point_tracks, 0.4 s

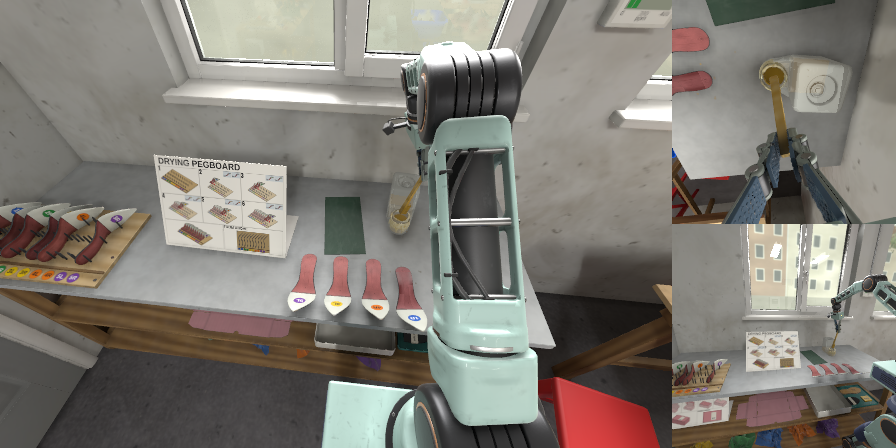R 261 -153 810, 29 61 74, -10 -75 65, 13. Base. Head 6 49. Camera 762, 0 -66 -75
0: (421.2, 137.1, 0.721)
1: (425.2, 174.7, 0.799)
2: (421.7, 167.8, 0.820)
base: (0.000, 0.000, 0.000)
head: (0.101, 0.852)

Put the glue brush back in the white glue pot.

0: (420.5, 135.6, 0.717)
1: (424.7, 173.1, 0.796)
2: (421.6, 166.9, 0.815)
head: (0.098, 0.850)
